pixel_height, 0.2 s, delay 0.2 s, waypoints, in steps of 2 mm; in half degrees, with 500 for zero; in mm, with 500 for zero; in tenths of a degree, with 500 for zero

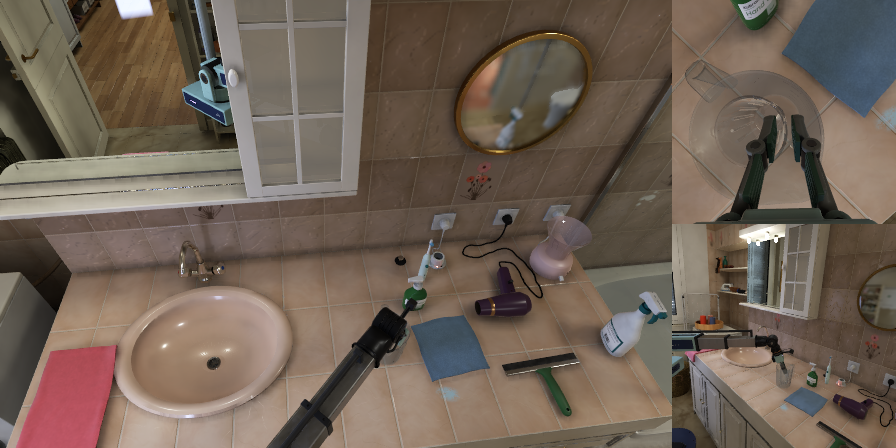R 205 1174 637, 23 91 35, 80 3 -60, 16. Base. Camera 2132, 1 73 69, 100 -2 0

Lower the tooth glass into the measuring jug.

R397332489500499500499 B500500500
